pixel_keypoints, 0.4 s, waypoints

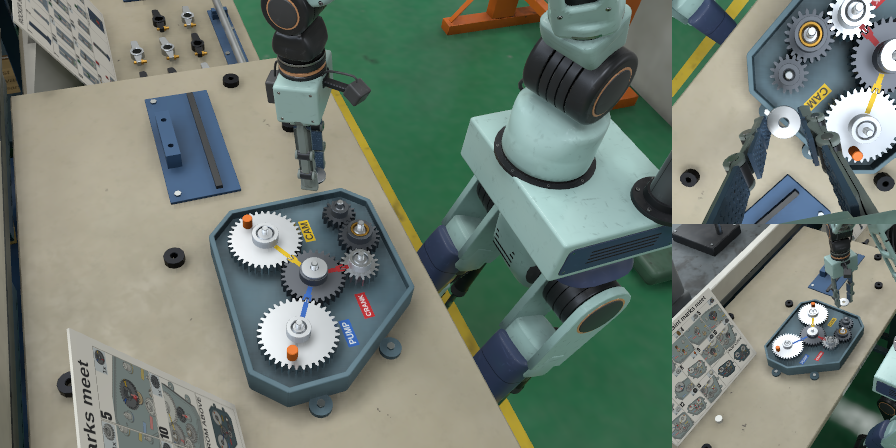R -36 -87 1008, 5 67 74, -20 74 -65, 36. Base. Camera 828, 7 -65 -75

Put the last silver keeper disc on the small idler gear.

R515374459518448461518481467
